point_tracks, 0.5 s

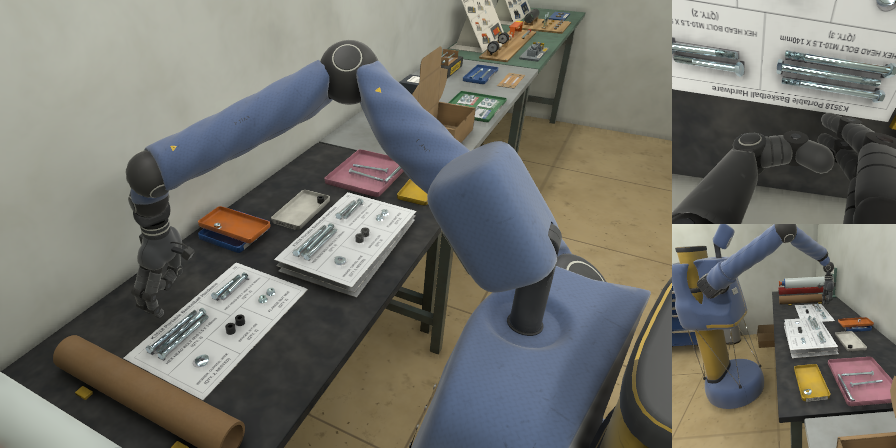R -388 158 1275, -2 80 61, -43 54 -72, 5, tips 0 31 123, 15 59 178, -15 58 178. Base. Camera 881, -2 -83 -55
0: (160.1, 251.1, 1.202)
1: (172.5, 287.0, 1.284)
2: (165.4, 293.8, 1.266)
3: (0.000, 0.031, 0.123)
4: (0.015, 0.059, 0.178)
5: (-0.015, 0.058, 0.178)
base: (0.000, 0.000, 0.000)

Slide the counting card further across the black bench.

0: (156.6, 249.7, 1.207)
1: (166.4, 284.7, 1.290)
2: (162.9, 292.7, 1.269)
3: (0.000, 0.029, 0.120)
5: (-0.015, 0.059, 0.178)
